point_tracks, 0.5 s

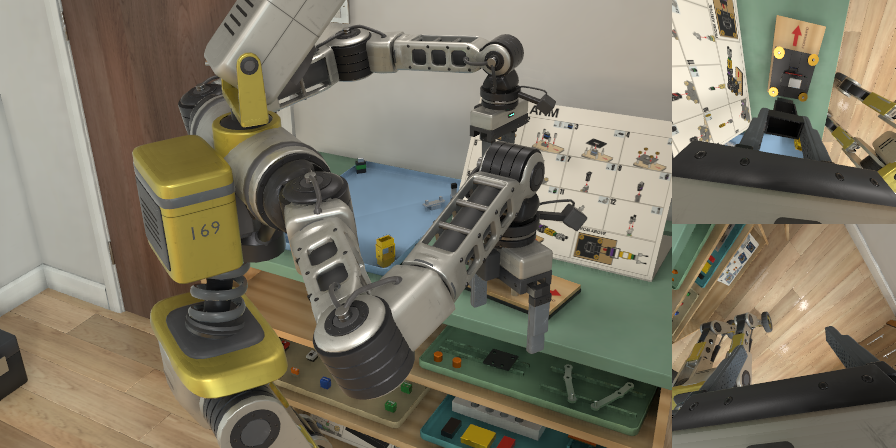R 218 122 1093, 6 88 46, 44 39 -81, 110. L 294 -103 1548, 6 88 46, -71 36 -61, 42. Base. Camera 876, -6 -88 -46
0: (508.2, 235.7, 1.038)
1: (475.7, 294.3, 1.146)
2: (536.9, 343.4, 1.041)
10: (498.8, 103.7, 1.492)
11: (486.3, 172.0, 1.529)
12: (506.7, 160.9, 1.567)
base: (0.000, 0.000, 0.000)

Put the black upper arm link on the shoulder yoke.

0: (508.1, 235.5, 1.038)
1: (475.5, 294.1, 1.146)
2: (536.7, 343.2, 1.041)
10: (511.9, 110.7, 1.463)
11: (501.3, 179.2, 1.503)
12: (517.0, 169.5, 1.535)
